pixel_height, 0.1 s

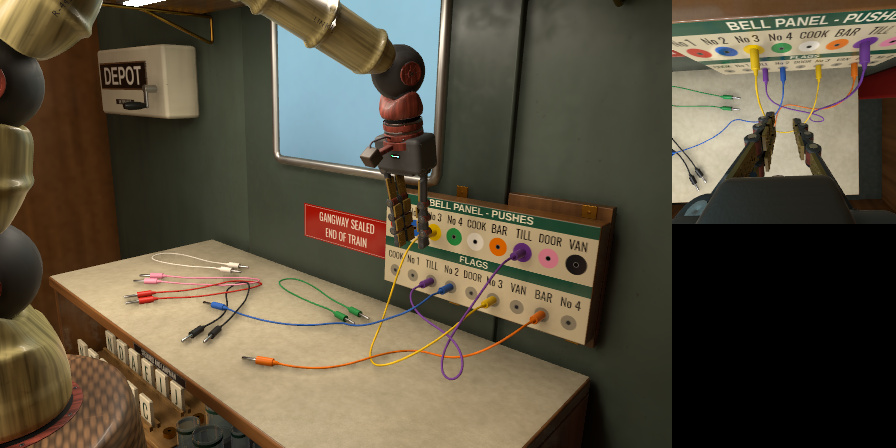R 137 246 877, 15 98 15, 70 0 -71, 28. Base. Camera 486, 0 25 97, 100 -1 0

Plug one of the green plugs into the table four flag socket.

R399221258500518500500 B500500500
